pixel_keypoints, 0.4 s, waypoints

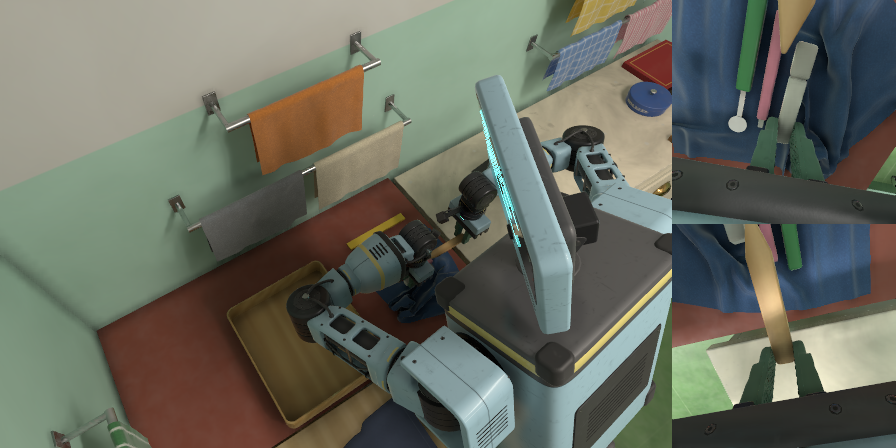R 354 33 1342, 3 56 83, -53 -69 49, 21. L 201 153 1307, 3 56 83, 55 68 -48, 15. Base. Camera 1220, -3 -55 -83

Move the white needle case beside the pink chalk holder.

R632479499628522501620510498 L576552508575590509569580506 B500500500
